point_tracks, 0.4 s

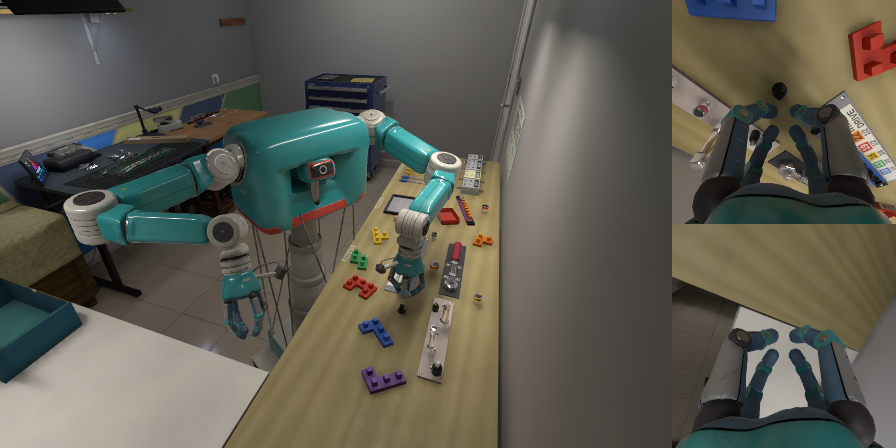R -181 222 754, 19 98 9, -64 19 -75, 22, tips 0 -18 123, 17 0 123, 0 17 123, -18 0 123. L 194 184 996, 3 85 52, -94 -16 30, 22, tips 0 18 123, 18 0 123, 0 -18 123, -18 0 123. Base. Camera 745, -2 -85 -52
0: (236.9, 273.3, 0.744)
1: (256.8, 324.5, 0.770)
2: (240.6, 332.6, 0.739)
3: (0.000, -0.018, 0.123)
4: (0.017, 0.000, 0.123)
5: (0.000, 0.017, 0.123)
6: (-0.018, 0.000, 0.123)
10: (408.4, 254.1, 0.934)
11: (397.4, 287.6, 1.003)
12: (412.7, 290.8, 0.990)
13: (0.000, 0.018, 0.123)
14: (0.018, 0.000, 0.123)
15: (0.000, -0.018, 0.123)
16: (-0.018, 0.000, 0.123)
base: (0.000, 0.000, 0.000)

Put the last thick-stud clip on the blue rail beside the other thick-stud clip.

0: (237.0, 273.1, 0.744)
1: (256.9, 324.3, 0.770)
2: (240.5, 332.5, 0.739)
3: (0.000, -0.017, 0.123)
6: (-0.018, 0.000, 0.124)
10: (408.1, 261.3, 0.940)
11: (396.9, 293.8, 1.009)
12: (412.2, 297.2, 0.996)
14: (0.019, 0.000, 0.123)
16: (-0.017, 0.000, 0.123)
